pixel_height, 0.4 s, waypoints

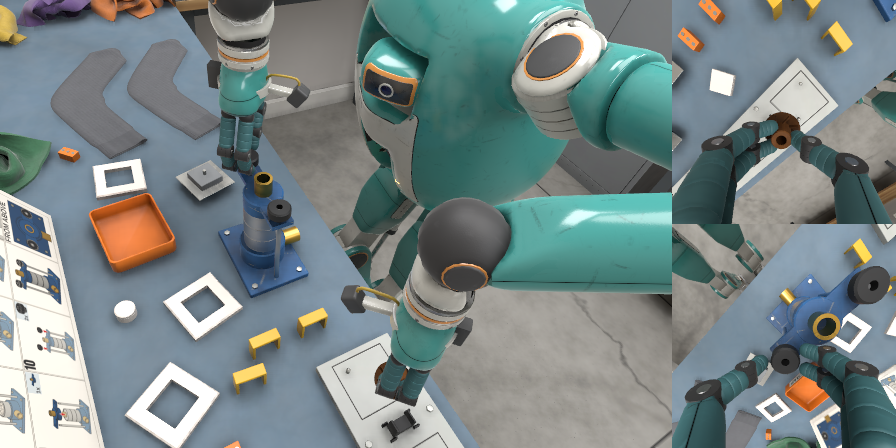R -73 453 521, 0 100 1, -20 1 -98, 33, tips 0 -26 145, 12 25 147, -12 24 146. L 135 507 230, 0 100 0, 30 0 95, 11, tips 0 14 145, 12 -15 146, -12 -14 146. Base. Camera 629, 9 75 66, 99 -12 0

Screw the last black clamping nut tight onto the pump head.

R245152176500397500499t500500500i500499500m500499500 L398369122500500500489t500484493i500513495m500511496 B500500500
